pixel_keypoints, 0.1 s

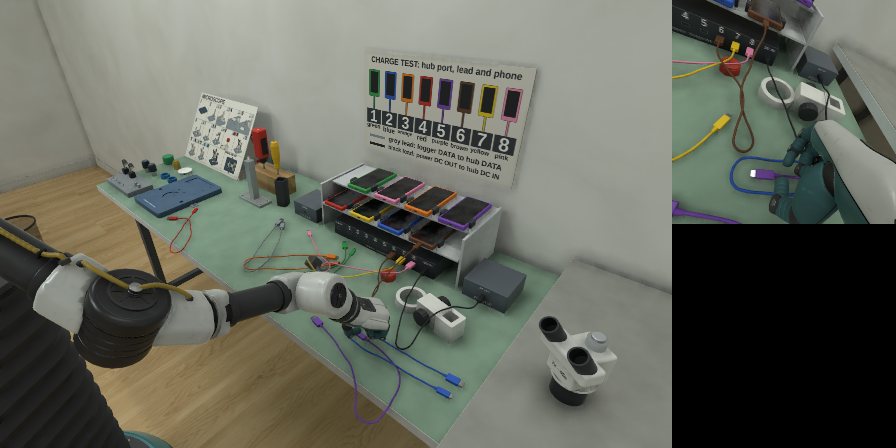R 61 237 876, -3 76 65, 92 -23 32, 5, tips 18 32 106, 18 62 107, 7 44 74, -10 40 66, -21 39 59. Base. Camera 1442, -4 -85 -52

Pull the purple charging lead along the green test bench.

R526605501517659504530655501t500500500i500500500m500500500r500500500l500500499 B500500500
